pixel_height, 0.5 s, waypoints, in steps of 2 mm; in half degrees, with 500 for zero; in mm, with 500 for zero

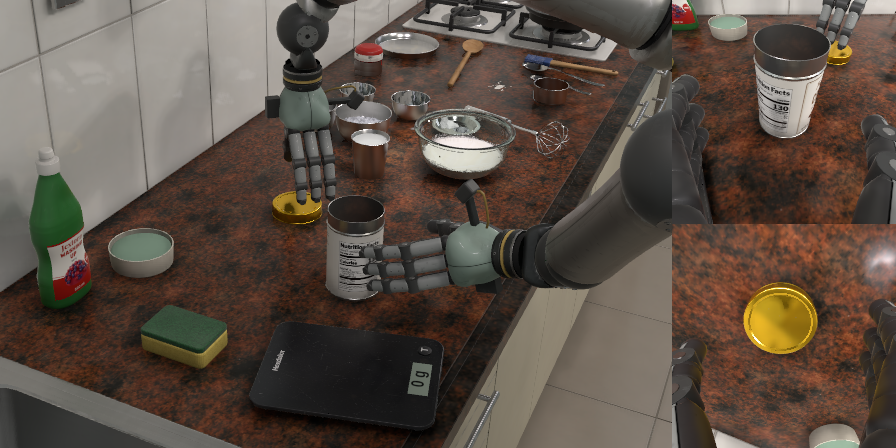R -40 672 1326, 0 100 0, 32 0 -95, 126, tips 0 -73 145, 23 72 147, 0 71 147, -23 72 147. L 107 645 1056, -75 32 59, 62 1 78, 126, tips 0 73 145, 23 -72 147, 0 -72 147, -23 -72 147. Camera 1657, 1 50 87, 100 -2 0

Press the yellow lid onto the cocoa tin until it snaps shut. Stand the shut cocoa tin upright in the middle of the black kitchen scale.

R296199466500500500467t500516500i500480500m500480500r500480500 L358253485501501500467t500484500i500521500m500521500r500521500
